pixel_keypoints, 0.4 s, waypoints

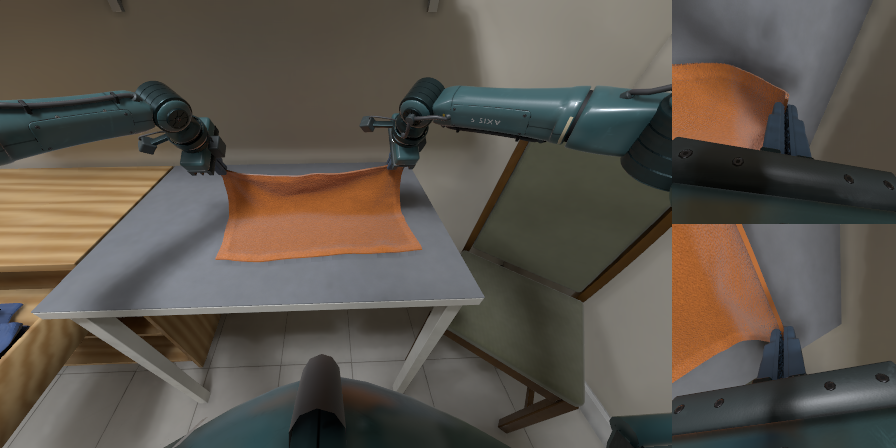R 143 -156 609, -2 25 97, -4 -97 25, 3. L -287 -138 591, -2 26 97, -3 -97 26, 3. Base. Head -3 41. Camera 604, 0 -75 -66

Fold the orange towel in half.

R576381450560425463559417459 L354389444382425455383434458 B500500500
